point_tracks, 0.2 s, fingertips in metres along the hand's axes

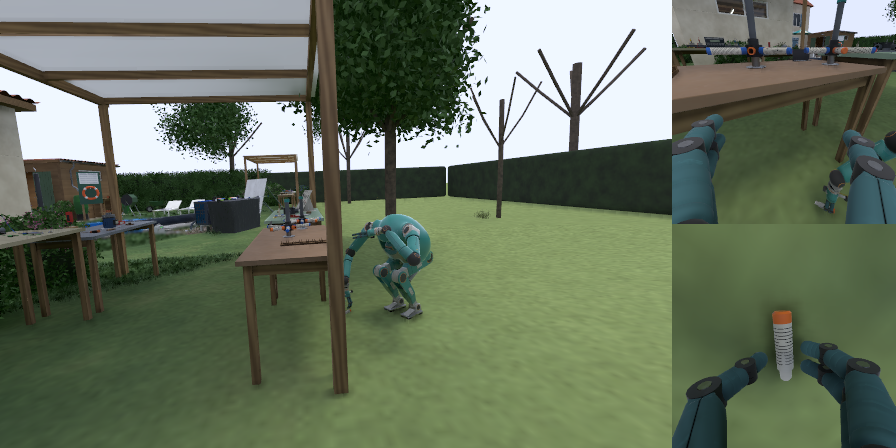R 95 736 2876, 6 99 11, 68 4 -73, 36, tips 0 -27 145, 12 26 146, -12 26 146. L 166 87 2473, -89 18 42, 41 -8 91, 126, tips 0 75 145, 12 -74 147, -12 -74 147. Base. Camera 1172, -4 -99 -13
0: (344.9, 292.1, 2.863)
1: (343.5, 304.4, 2.897)
2: (347.8, 305.8, 2.856)
3 thumb: (0.000, -0.027, 0.145)
4 index: (0.012, 0.026, 0.146)
5 middle: (-0.012, 0.026, 0.146)
10: (371.1, 231.6, 2.423)
11: (359.7, 233.2, 2.539)
12: (353.1, 235.3, 2.406)
13 thumb: (0.000, 0.075, 0.145)
14 index: (0.012, -0.074, 0.147)
15 middle: (-0.012, -0.074, 0.147)
base: (0.000, 0.000, 0.000)

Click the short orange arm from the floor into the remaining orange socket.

0: (345.1, 295.1, 2.865)
1: (343.6, 307.3, 2.899)
2: (348.0, 308.8, 2.859)
10: (371.1, 231.6, 2.423)
11: (359.7, 233.2, 2.539)
12: (353.1, 235.4, 2.406)
